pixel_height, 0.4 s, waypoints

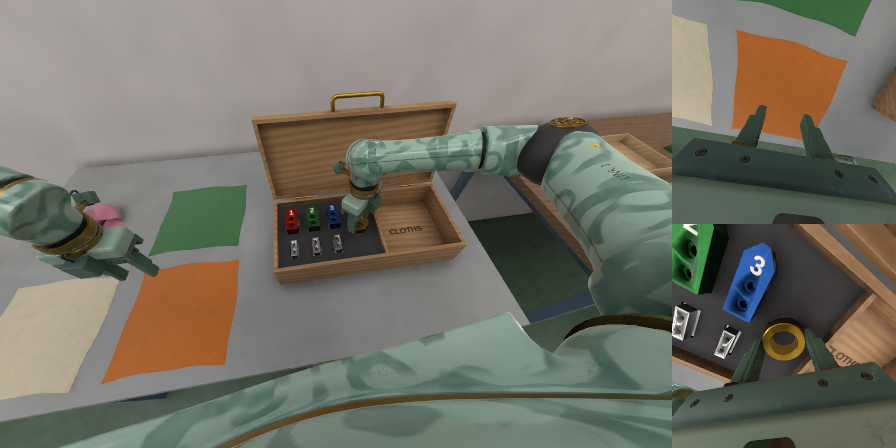R 63 500 369, 0 100 0, 58 0 81, 55. L -401 422 183, 0 100 0, 99 0 15, 49. Base. Head -14 54. Camera 593, 0 81 58, 100 0 0

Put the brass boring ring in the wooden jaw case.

R357222084500500500490 L135271171 B500500500
